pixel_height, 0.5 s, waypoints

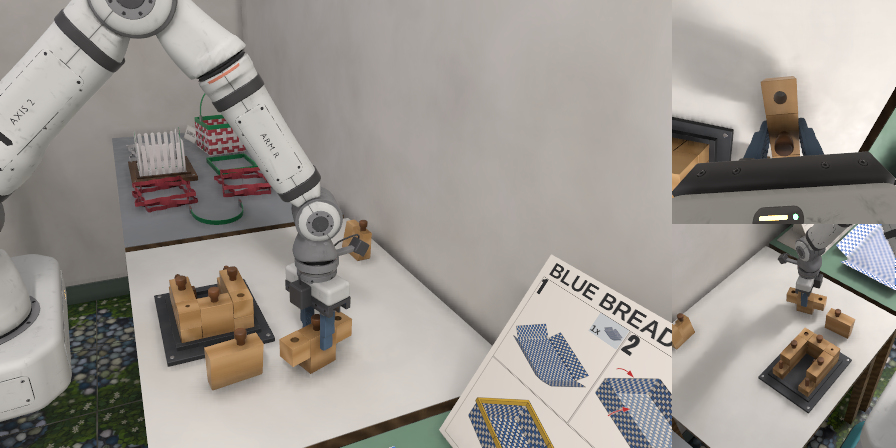R -22 523 710, 1 100 0, 67 0 -74, 36. Camera 579, 1 41 91, 100 -2 0

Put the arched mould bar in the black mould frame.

R316333058500500500464
